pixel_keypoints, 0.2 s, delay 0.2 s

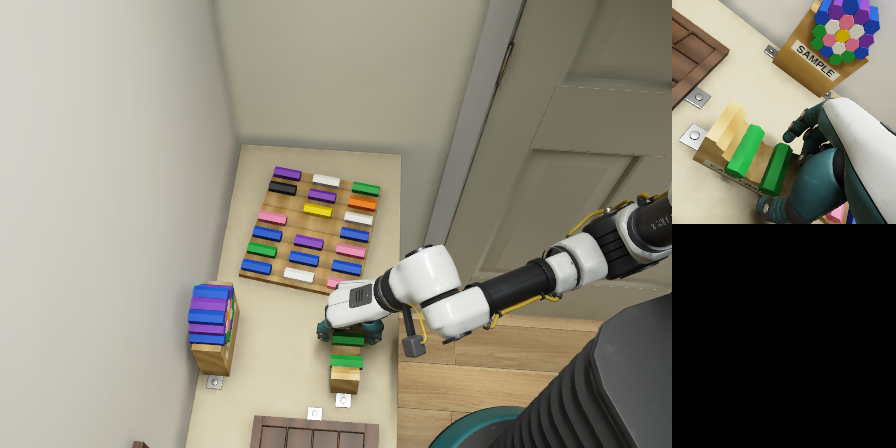R 20 187 1046, -3 57 82, -100 -6 1, 42, tips 15 8 124, 15 85 125, 6 43 73, -10 41 62, -22 40 56. Camera 1040, 2 -53 -85

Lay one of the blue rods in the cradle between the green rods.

R512585471527642474489637474t500500500i500500500m500500500r500500503l500500503
